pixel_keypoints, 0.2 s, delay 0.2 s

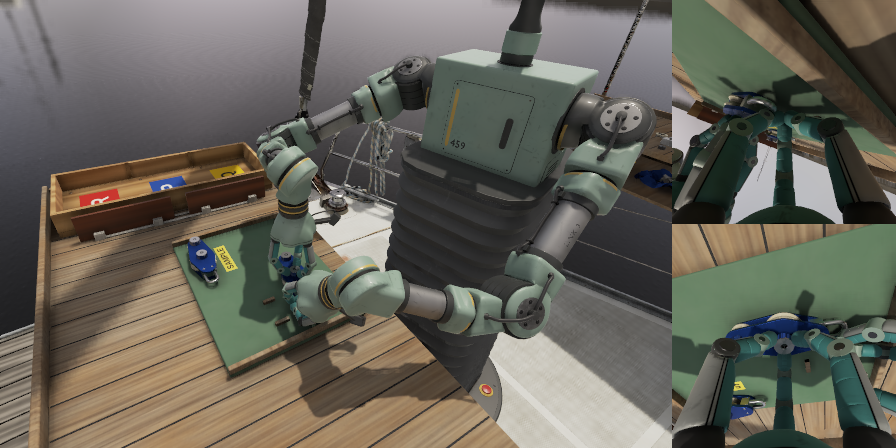R -92 98 823, -5 82 57, -16 55 -82, 19, tips 0 -17 146, 16 10 146, -14 9 146. L -84 161 769, -51 27 81, 3 95 -30, 0, tips 0 8 146, 6 -3 146, -7 -3 146. Base. Camera 1465, 5 -82 -57

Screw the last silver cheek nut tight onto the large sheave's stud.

R457499500455556501462575498t500496500i504502500m497502500 L487604500t500497499i498503498m505503498 B500500500
